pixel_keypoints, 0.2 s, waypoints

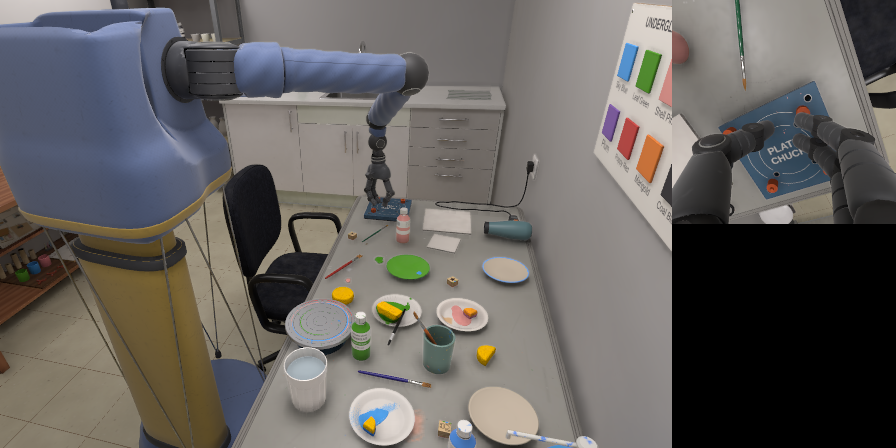R 193 -100 1840, 9 90 43, -71 -24 66, 24, tips 0 -24 177, 15 23 178, -15 23 178. Base. Camera 1605, -4 -88 -48

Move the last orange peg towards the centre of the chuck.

R554430488559470488549466492t500499500i500501500m500500500
